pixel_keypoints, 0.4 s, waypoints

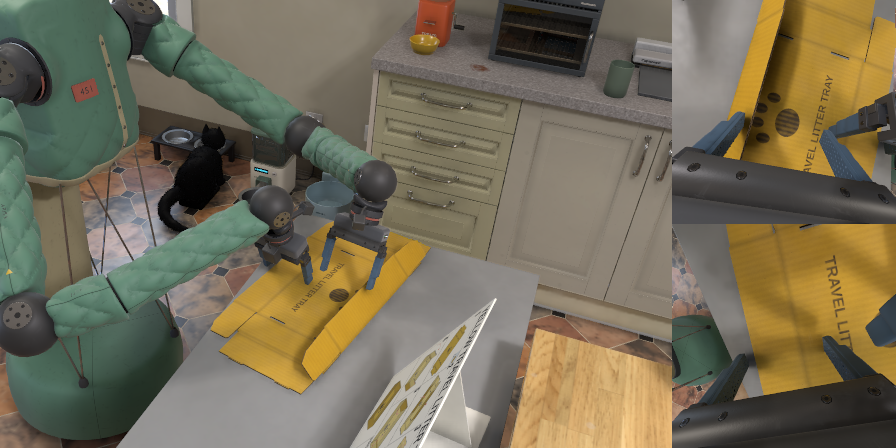R -107 100 1600, 10 64 76, 85 34 -40, 99. L 24 107 1533, -28 94 21, -88 -33 35, 100. Camera 1010, 6 -82 -57

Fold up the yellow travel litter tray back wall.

R444523504428555504474589505 L525498503486562502533592504
